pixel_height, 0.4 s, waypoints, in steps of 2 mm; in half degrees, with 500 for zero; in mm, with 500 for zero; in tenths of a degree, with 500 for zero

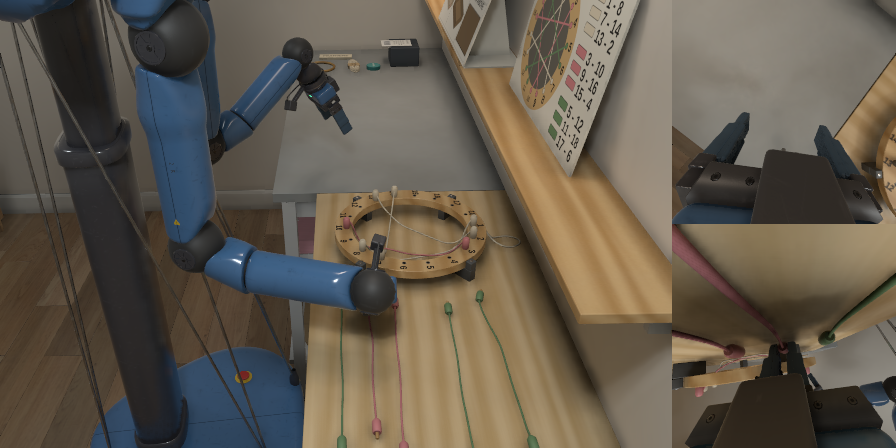R 46 798 1025, 0 60 80, -100 0 0, 13. L -14 675 1588, 40 89 24, 47 3 -88, 94. Base. Camera 1578, -1 53 85, 100 2 0

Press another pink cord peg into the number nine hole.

R363273413489465465487 B500500500
